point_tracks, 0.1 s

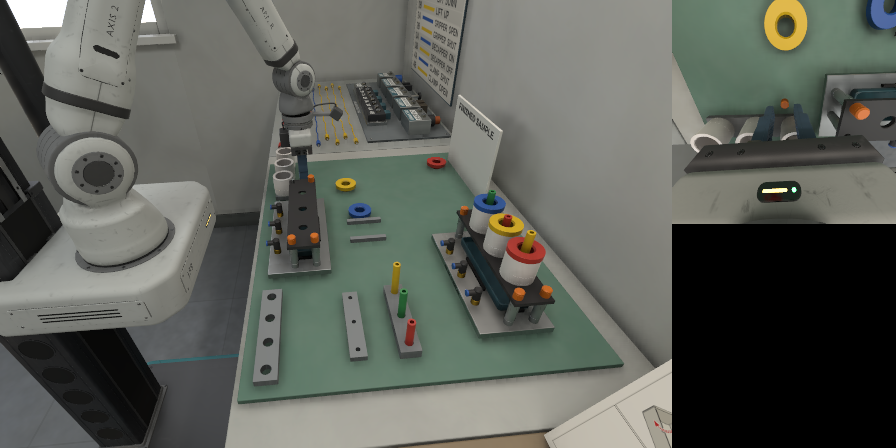R -80 -124 884, 3 80 59, 14 59 -80, 28. Base. Camera 1302, -3 -80 -59
0: (297.7, 124.8, 0.812)
1: (301.8, 167.7, 0.903)
2: (303.1, 176.9, 0.865)
base: (0.000, 0.000, 0.000)

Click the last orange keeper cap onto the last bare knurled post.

0: (297.9, 132.8, 0.822)
1: (301.9, 174.4, 0.912)
2: (303.2, 183.8, 0.874)
